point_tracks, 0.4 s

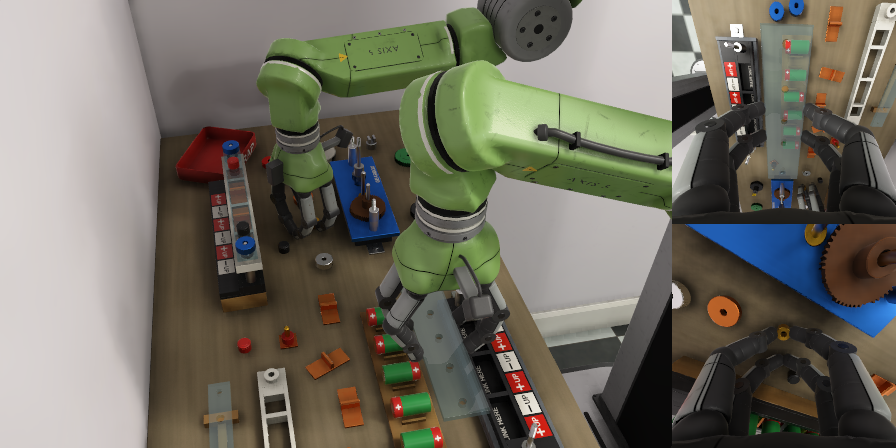R -47 0 1017, 3 75 66, 64 49 -59, 10, tips 18 -13 146, 18 13 146, -18 4 146, -18 -8 146. L 104 109 680, 4 75 66, -98 14 -10, 38, tips 18 27 146, 18 -27 146, -18 -27 146, -18 27 146. Base. Camera 683, -3 -75 -66
0: (298.9, 158.5, 0.939)
1: (298.1, 218.3, 1.026)
2: (310.4, 228.0, 1.009)
3: (0.018, -0.013, 0.146)
4: (0.018, 0.013, 0.146)
5: (-0.018, 0.004, 0.146)
6: (-0.018, -0.008, 0.146)
10: (446.0, 244.5, 0.600)
11: (409.2, 335.2, 0.677)
12: (465.1, 326.1, 0.683)
13: (0.018, 0.027, 0.146)
14: (0.018, -0.027, 0.146)
15: (-0.018, -0.027, 0.146)
16: (-0.018, 0.027, 0.146)
base: (0.000, 0.000, 0.000)

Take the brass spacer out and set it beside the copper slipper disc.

0: (299.0, 158.8, 0.939)
1: (296.7, 217.5, 1.029)
2: (311.9, 229.6, 1.007)
3: (0.018, -0.018, 0.147)
4: (0.018, 0.017, 0.147)
5: (-0.018, 0.009, 0.147)
6: (-0.018, -0.012, 0.147)
10: (446.0, 244.2, 0.600)
11: (416.2, 333.8, 0.678)
12: (458.3, 327.0, 0.682)
13: (0.018, 0.013, 0.142)
14: (0.018, -0.007, 0.140)
15: (-0.018, -0.007, 0.140)
16: (-0.018, 0.007, 0.140)
